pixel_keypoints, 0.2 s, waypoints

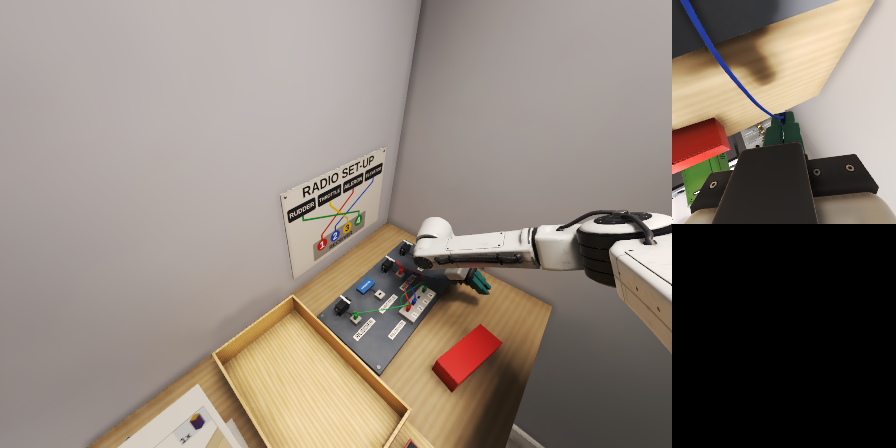R 415 181 712, 70 68 21, 57 -71 40, 7. Base. Head -45 38. Camera 654, 0 -79 -61

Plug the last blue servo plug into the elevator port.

R614536507632583525636576515 B500500500 E501500
